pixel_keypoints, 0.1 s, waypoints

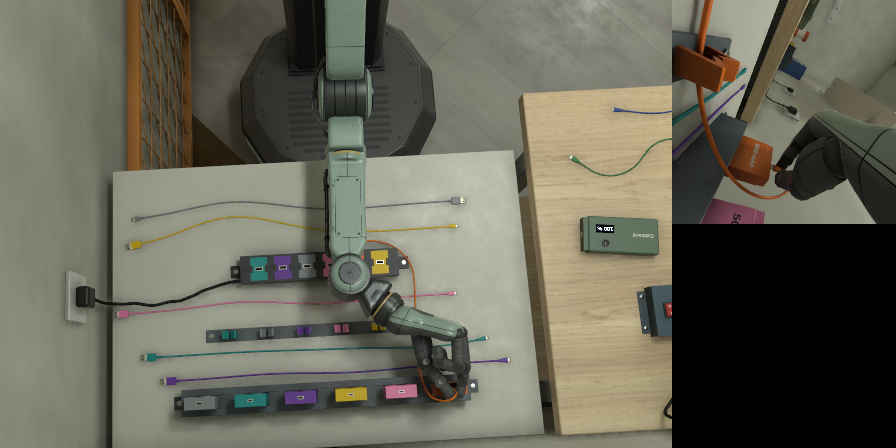R 201 283 1267, 26 96 -8, 95 -27 -16, 0, tips 17 49 148, 22 65 150, 8 54 76, -14 51 67. Base. Camera 2269, 0 -20 -98

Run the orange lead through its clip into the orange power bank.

R597643501610747501621743501t504513495i502485494m500500500r500500500 B500500500
